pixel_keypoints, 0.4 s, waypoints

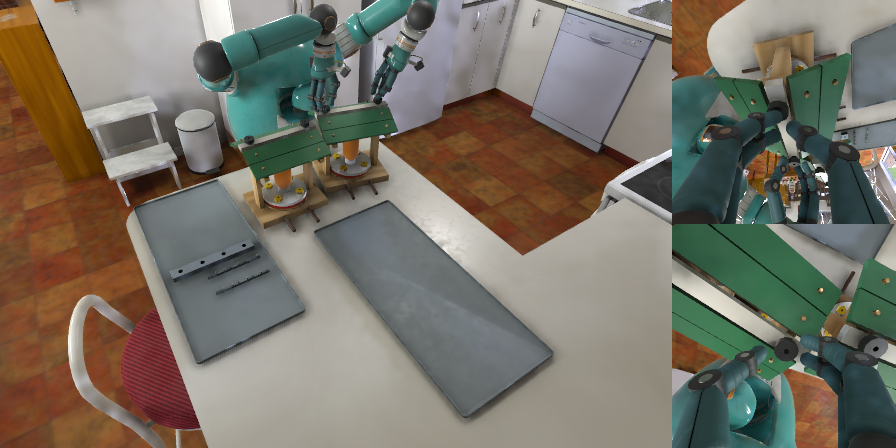R -29 -349 1246, 1 73 68, -55 57 -60, 36, tips 0 -28 145, 12 26 146, -12 26 147. L 126 -388 1265, -41 68 60, 8 69 -72, 4, tips 0 11 146, 12 -10 147, -12 -10 146. Base. Camera 874, 0 -72 -69

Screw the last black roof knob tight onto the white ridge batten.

R488260501486315500491327501t500500499i500499500m500501500 L561250502543309499541301504t500500499i500496502m500500500 B500500500
